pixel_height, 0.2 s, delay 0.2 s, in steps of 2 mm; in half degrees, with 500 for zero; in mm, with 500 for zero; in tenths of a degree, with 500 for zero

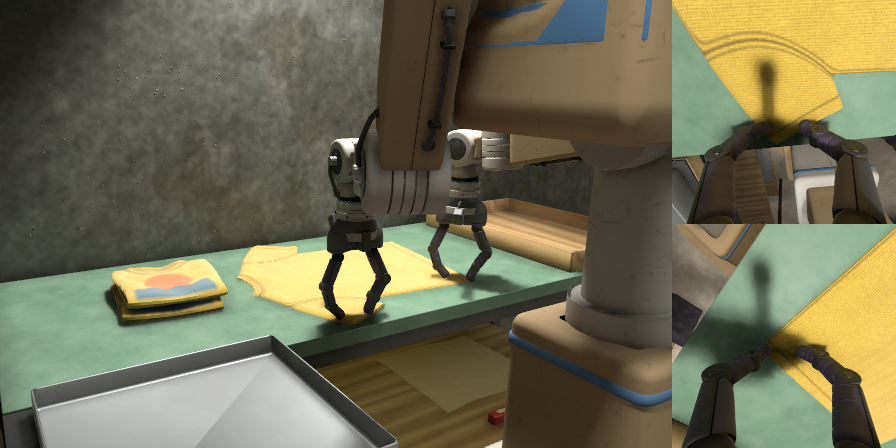R 233 358 1089, 0 100 0, -95 0 32, 30, tips 0 -24 146, 0 23 146. L 33 358 902, 0 100 0, 89 0 45, 35, tips 0 26 146, 0 -25 146. Base. Camera 1175, 0 24 97, 100 -1 0

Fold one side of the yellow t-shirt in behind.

R455272407500500500487t500508500i500493500 L353309407500500500487t500493500i500507500
